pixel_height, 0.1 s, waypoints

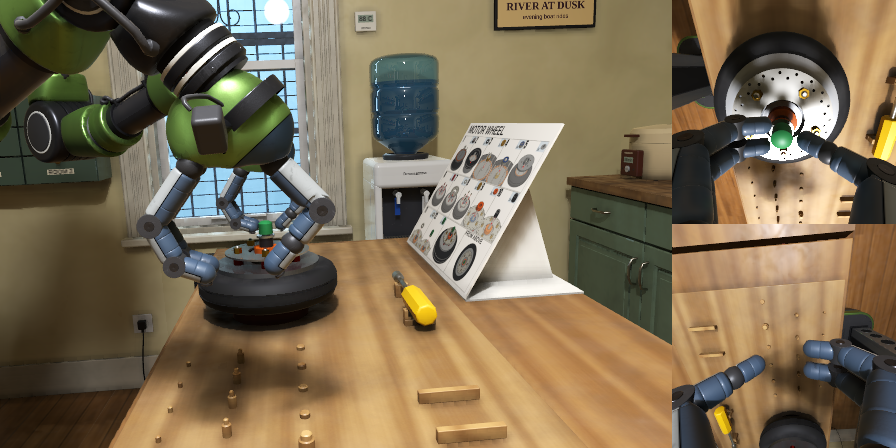R -77 116 414, 0 100 0, -99 0 -10, 35, tips 0 -26 130, 12 26 131, -12 25 131. L -105 151 783, 0 100 1, 100 0 -4, 23, tips 0 21 129, 12 -20 131, -12 -20 131. Base. Camera 284, -1 18 98, 100 4 0

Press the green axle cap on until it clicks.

R240276169500498500501t500500500i500500500m500500500 L264221146500500501501t500500500i500499500m500500500 B500500500
